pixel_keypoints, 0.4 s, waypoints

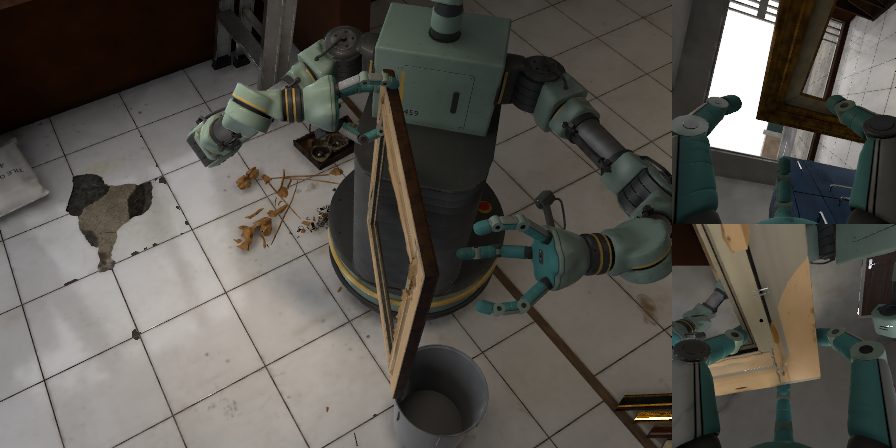R 91 -216 1032, 100 -7 6, -6 -99 -10, 75, tips 0 -48 146, 36 22 145, -39 22 146. L 200 54 830, -100 7 -5, -6 -15 99, 106, tips 0 61 147, 53 -30 147, -53 -31 147. Camera 1713, -1 -59 -81

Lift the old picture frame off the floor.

R483319499552348498549279501t500533491i466471481m544485481 L669558492576550495596579487t500500500i500499500m500500500
